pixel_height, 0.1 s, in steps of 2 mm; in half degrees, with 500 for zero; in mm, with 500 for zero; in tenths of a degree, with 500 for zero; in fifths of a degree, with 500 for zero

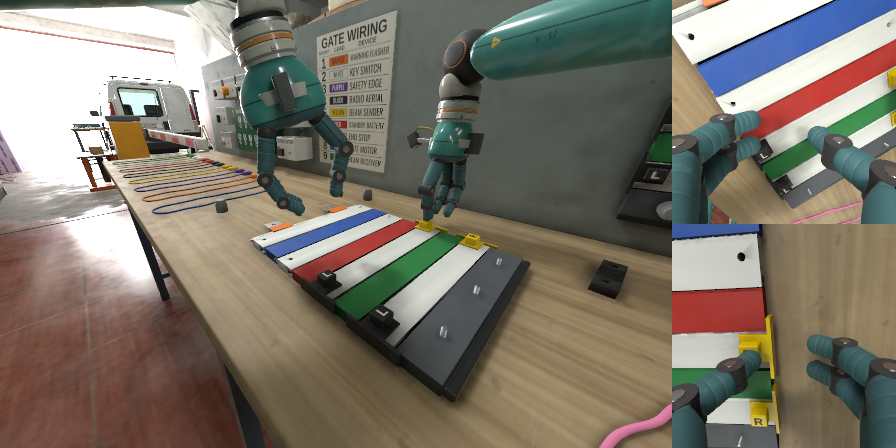R 183 153 413, -6 100 -6, 73 8 67, 36, tips 0 -27 145, 12 26 147, -12 26 146. L -28 90 303, 27 96 7, 92 -28 26, 37, tips 0 28 146, 12 -26 146, -12 -27 147. Base. Head 0 24. Camera 1057, 0 40 91, 100 0 0

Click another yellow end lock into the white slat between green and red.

R434216444500500499500t500501500i500500500m500500500 L314193483500500500501t500500500i500501500m500501500 B500500500 E499500
